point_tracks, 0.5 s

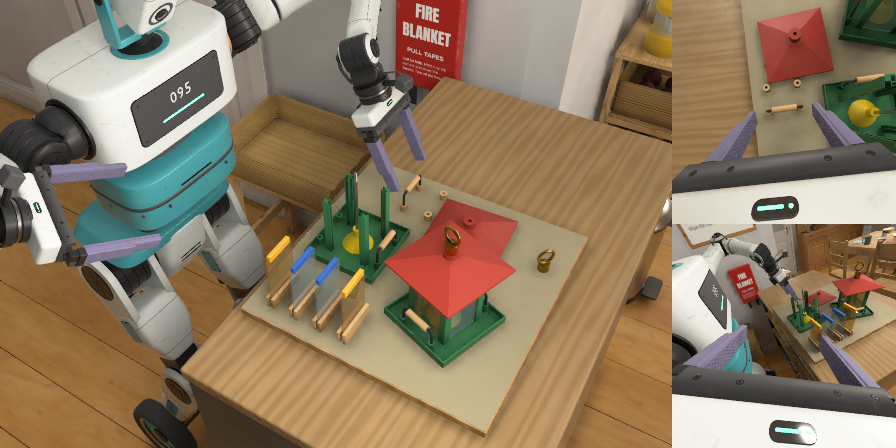R -312 -29 1082, 73 -14 67, 48 80 -36, 128. L 141 -109 1401, 39 79 48, -53 62 -58, 98. Base. Camera 1878, -5 -70 -71
0: (55.5, 214.2, 1.002)
1: (115.5, 167.2, 1.109)
2: (151.4, 243.0, 1.055)
10: (384.3, 117.1, 1.344)
11: (391.3, 185.8, 1.367)
12: (419.2, 152.3, 1.435)
base: (0.000, 0.000, 0.000)

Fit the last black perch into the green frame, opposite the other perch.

0: (55.3, 214.2, 1.002)
1: (115.4, 167.2, 1.108)
2: (151.3, 243.0, 1.055)
10: (383.6, 120.1, 1.349)
11: (390.5, 188.6, 1.373)
12: (418.4, 154.8, 1.440)
